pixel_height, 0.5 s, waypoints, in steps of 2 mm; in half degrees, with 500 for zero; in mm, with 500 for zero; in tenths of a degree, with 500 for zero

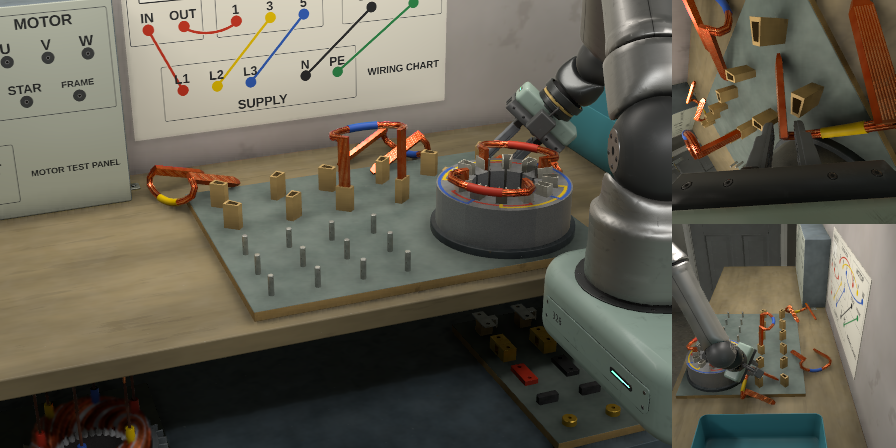R 247 663 1666, -68 74 6, 72 67 -18, 23. Base. Camera 1532, -1 42 91, 100 2 0

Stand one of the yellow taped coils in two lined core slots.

R496159435500501500477
